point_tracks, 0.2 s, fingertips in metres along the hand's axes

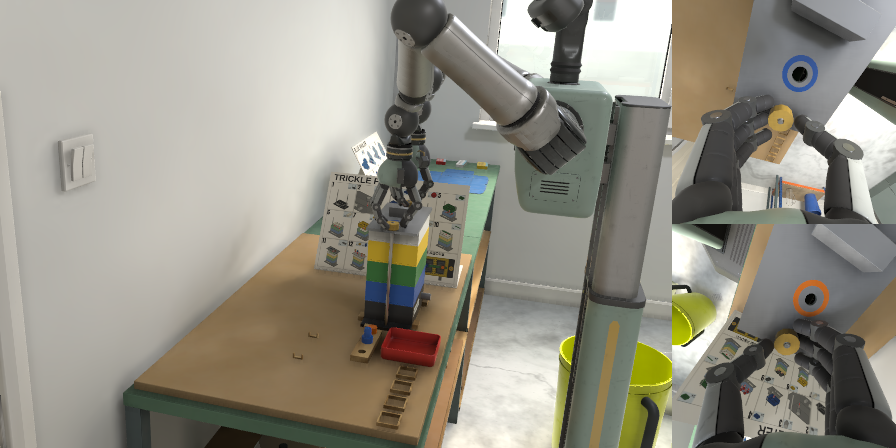R 193 -65 1776, -3 96 29, -96 5 -28, 28, tips 0 -21 145, 23 19 147, 0 25 148, -23 19 147. L 136 -8 1578, -4 96 29, 100 3 4, 29, tips 0 21 144, 23 -20 146, 0 -25 147, -23 -21 146. Base. Camera 739, 4 -96 -29
0: (412.2, 152.5, 1.741)
1: (417.8, 197.5, 1.783)
2: (400.6, 198.3, 1.769)
3 thumb: (0.000, -0.021, 0.145)
4 index: (0.023, 0.019, 0.147)
5 middle: (0.000, 0.025, 0.148)
6 ring: (-0.023, 0.019, 0.147)
10: (397.2, 168.9, 1.543)
11: (404.1, 220.0, 1.579)
12: (383.3, 219.3, 1.577)
13 thumb: (0.000, 0.021, 0.144)
14 index: (0.023, -0.020, 0.146)
15 middle: (0.000, -0.025, 0.147)
16 ring: (-0.023, -0.021, 0.146)
base: (0.000, 0.000, 0.000)

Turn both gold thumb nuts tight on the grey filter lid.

0: (412.3, 152.0, 1.741)
1: (417.7, 196.8, 1.785)
2: (400.7, 198.1, 1.766)
3 thumb: (0.000, -0.023, 0.145)
4 index: (0.023, 0.020, 0.147)
5 middle: (0.000, 0.026, 0.148)
6 ring: (-0.023, 0.020, 0.147)
10: (397.5, 168.2, 1.543)
11: (404.0, 217.7, 1.592)
12: (383.8, 220.1, 1.565)
13 thumb: (0.000, 0.028, 0.145)
14 index: (0.023, -0.025, 0.147)
16 ring: (-0.023, -0.025, 0.147)
